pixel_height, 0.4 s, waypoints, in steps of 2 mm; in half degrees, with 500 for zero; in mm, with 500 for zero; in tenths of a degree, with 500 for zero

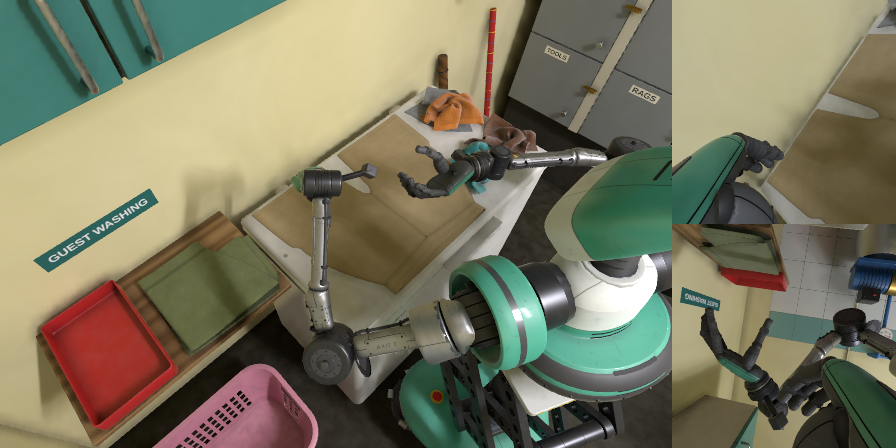R 137 700 628, -75 -66 2, -52 57 -63, 50, tips 15 15 124, 21 80 126, 4 79 125, -13 80 121, -28 82 109. L -69 800 608, 0 100 0, 31 0 -95, 96, tips 15 12 123, 21 -106 124, 4 -106 125, -13 -107 122, -28 -104 102. Base. Camera 1906, -3 83 56, 100 4 0

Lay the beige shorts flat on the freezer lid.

R383165576402521457501t500500500m500500500r500501500 L319201553 B500500500
